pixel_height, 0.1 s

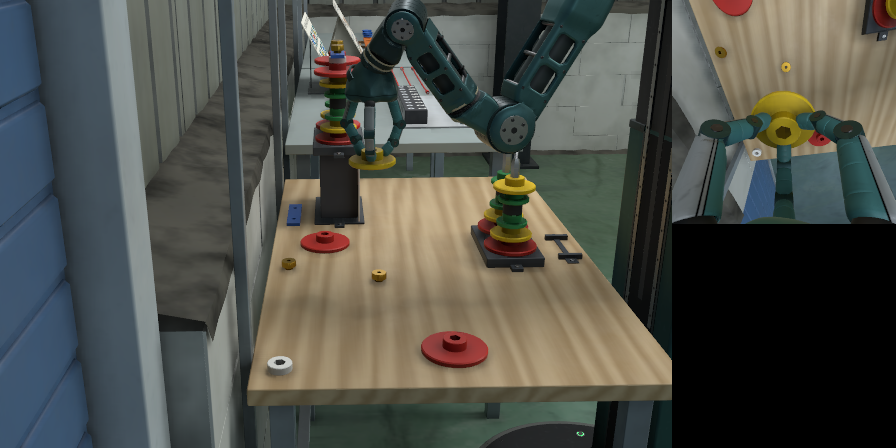R 62 369 1389, 1 100 0, 79 -1 -61, 33, tips 0 -26 152, 21 12 152, -21 12 152. Base. Camera 650, 0 35 94, 100 1 0

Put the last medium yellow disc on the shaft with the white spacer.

R373148283500500500486t500512496i485491493m515492493 B473501463
